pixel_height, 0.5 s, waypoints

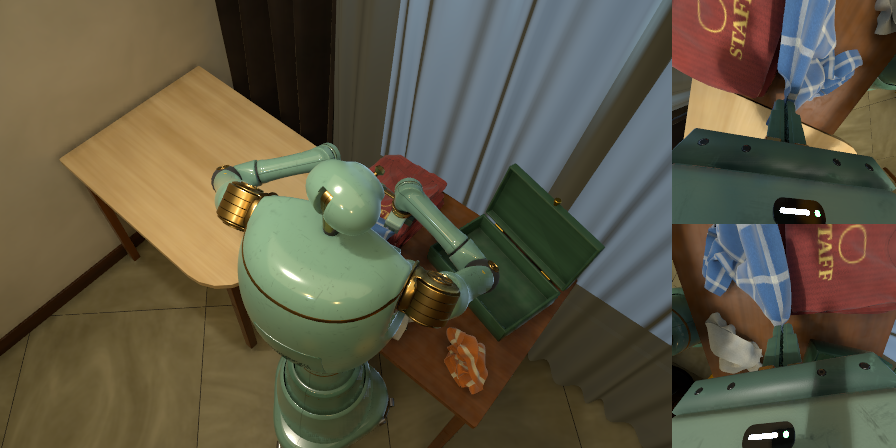R 199 1408 890, -10 99 13, 49 -7 87, 2. L 19 1413 988, 16 99 -2, -48 6 -88, 2. Base. Camera 1615, 1 84 54, 100 -2 0

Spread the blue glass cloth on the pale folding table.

R393223221499502500498 L334197216500499501498 B499500500
